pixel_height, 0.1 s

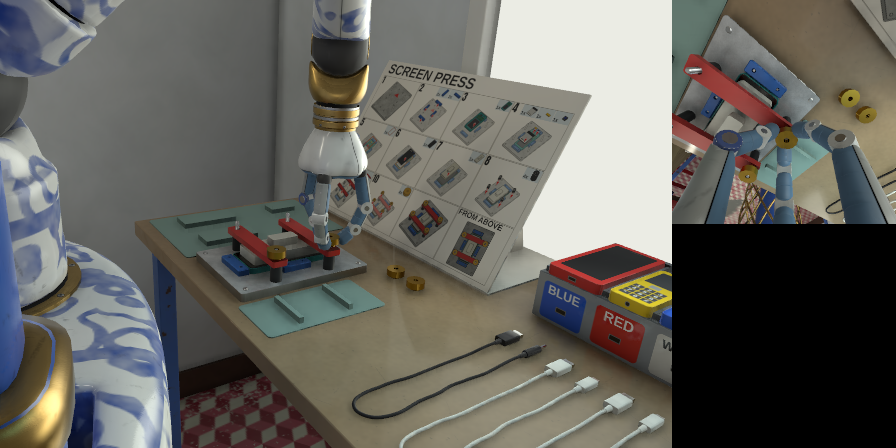R 9 300 763, 0 100 -1, 70 -1 -72, 19, tips 0 -15 146, 16 10 146, -16 10 146. Base. Camera 359, 2 35 94, 100 -6 0

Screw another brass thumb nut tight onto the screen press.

R328234059500547500485t500511495i484493491m515489491 B500500500
